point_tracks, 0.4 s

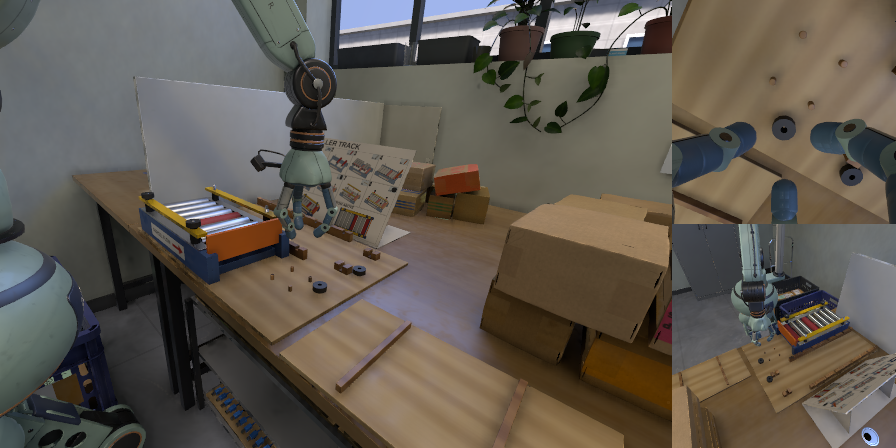R -63 8 595, -8 94 34, 63 -22 74, 40, tips 0 -28 146, 24 14 146, -24 14 147. Base. Camera 1108, 6 -94 -34
0: (304.9, 164.3, 0.555)
1: (290.3, 230.7, 0.573)
2: (312.8, 223.6, 0.618)
3: (0.000, -0.028, 0.146)
4: (0.024, 0.014, 0.146)
5: (-0.024, 0.014, 0.147)
base: (0.000, 0.000, 0.000)

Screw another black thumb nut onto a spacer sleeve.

0: (323.6, 196.8, 0.567)
1: (320.1, 263.3, 0.579)
2: (319.7, 249.5, 0.636)
3: (0.000, -0.028, 0.147)
5: (-0.025, 0.015, 0.147)
